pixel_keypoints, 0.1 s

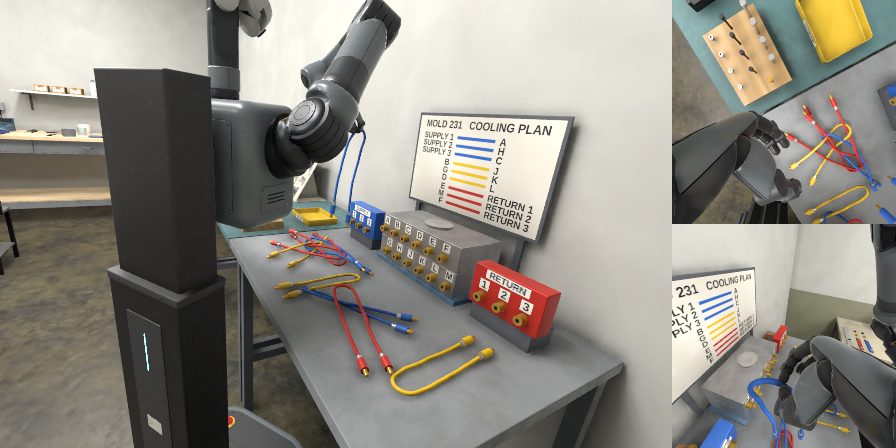R 62 -285 1039, 36 80 49, 46 30 -84, 0, tips 17 35 108, 24 53 110, 6 45 63, -14 42 57. L -227 -163 1194, 50 72 -48, 37 -68 -63, 48, tips 17 -15 123, 26 -79 124, 6 -79 124, -15 -79 121. Base. Camera 1279, 8 -95 -30

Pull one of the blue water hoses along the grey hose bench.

R505309500516364504521365496t503521488i498481485m500499500r500500500 L424401500439419497435444502t499500500i500500500m500501500r500500500 B500500500
